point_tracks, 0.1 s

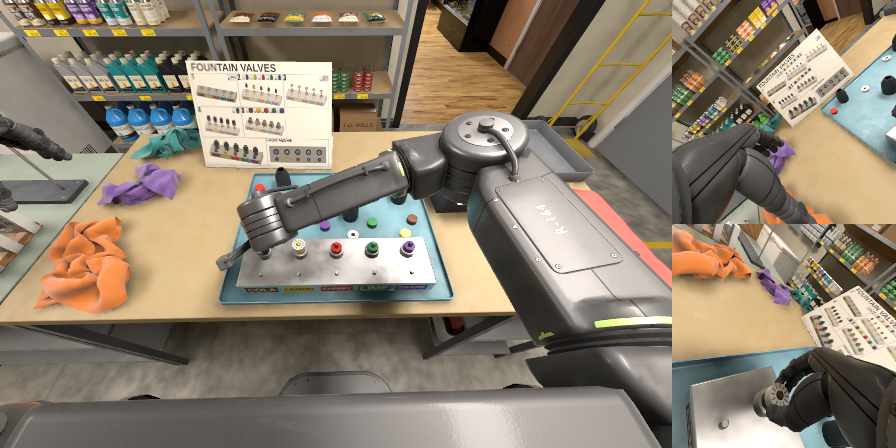R -162 46 517, 0 60 80, -58 -65 49, 21, tips 14 23 104, 20 57 105, 5 56 104, -8 36 47, -18 35 43. L -408 -64 323, 0 60 80, 3 80 -60, 81, tips 13 10 103, 18 -89 104, 3 -89 105, -11 -90 102, -24 -88 86. Base. Head -1 53. Camera 528, 0 -60 -80
0: (243.9, 208.1, 0.422)
1: (264.9, 250.6, 0.507)
2: (256.8, 237.6, 0.527)
3: (0.014, 0.023, 0.104)
4: (0.020, 0.057, 0.105)
5: (0.005, 0.056, 0.104)
6: (-0.008, 0.036, 0.047)
7: (-0.018, 0.035, 0.043)
10: (-91.9, 80.5, 0.227)
11: (5.0, 203.6, 0.292)
12: (59.9, 152.9, 0.353)
13: (0.013, 0.010, 0.103)
14: (0.018, -0.089, 0.104)
15: (0.003, -0.089, 0.105)
16: (-0.011, -0.090, 0.102)
17: (-0.024, -0.088, 0.086)
base: (0.000, 0.000, 0.000)
head: (-0.024, 0.924)

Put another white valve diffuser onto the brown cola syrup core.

0: (244.0, 208.4, 0.422)
1: (263.5, 248.4, 0.511)
2: (258.2, 240.1, 0.524)
3: (0.014, 0.027, 0.103)
4: (0.020, 0.055, 0.104)
5: (0.005, 0.055, 0.103)
6: (-0.009, 0.036, 0.047)
7: (-0.018, 0.035, 0.042)
10: (-91.8, 80.5, 0.227)
11: (5.0, 203.5, 0.293)
12: (59.9, 152.9, 0.353)
